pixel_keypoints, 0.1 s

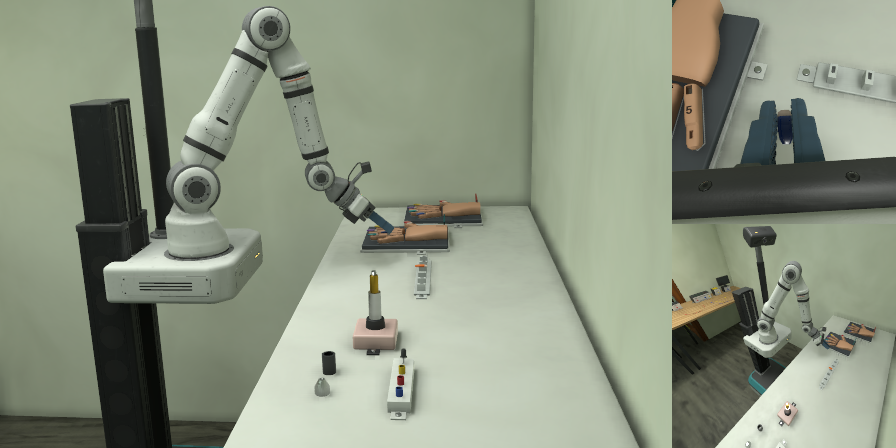R 132 8 1933, 77 58 26, 16 22 -96, 11. Base. Camera 581, -4 -97 -25

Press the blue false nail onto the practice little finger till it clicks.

R509460518544497518546500524
